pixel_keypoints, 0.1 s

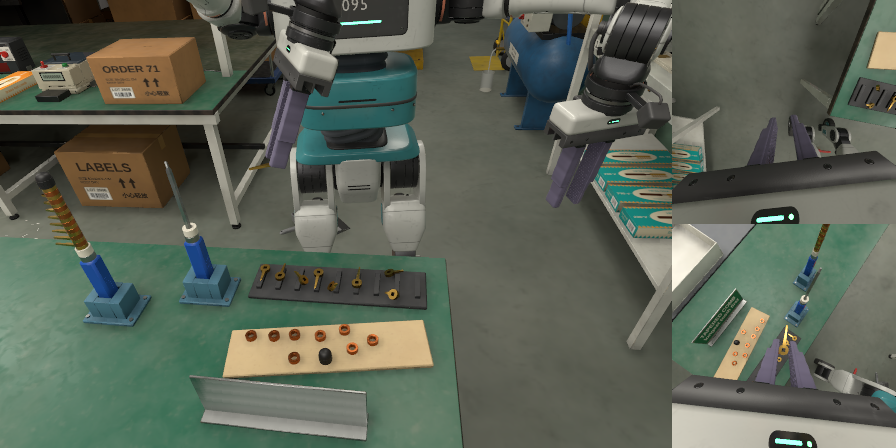R -89 -104 639, -32 82 48, -32 -57 76, 18. L 375 -46 694, 3 72 69, -97 18 -14, 26. Base. Camera 590, -6 -79 -62

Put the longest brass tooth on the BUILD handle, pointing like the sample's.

R434268478414392492414377488 L754361500 B500500500
